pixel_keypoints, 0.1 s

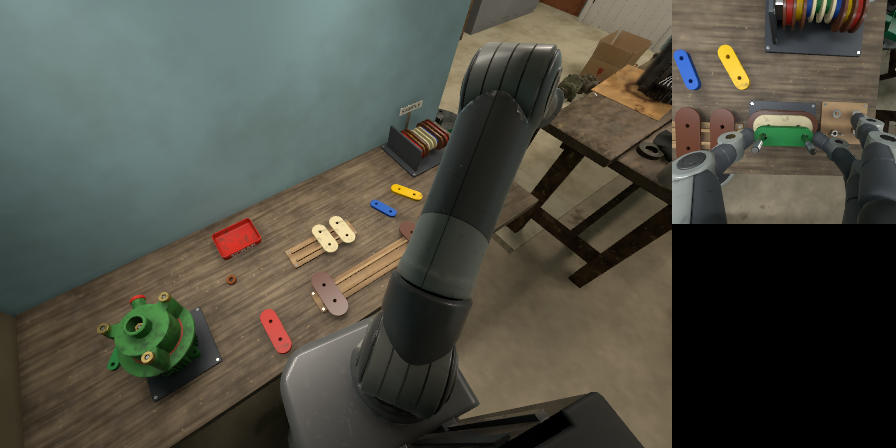R 424 -161 967, -11 39 91, 84 -45 30, 77, tips 0 -51 176, 30 96 176, 0 49 178, -30 94 177. Base. Head -23 55. Camera 853, 0 -57 -82

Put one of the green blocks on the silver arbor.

R659395508625432514643418506t500509499i500501499m500485499r500500500 B500500500
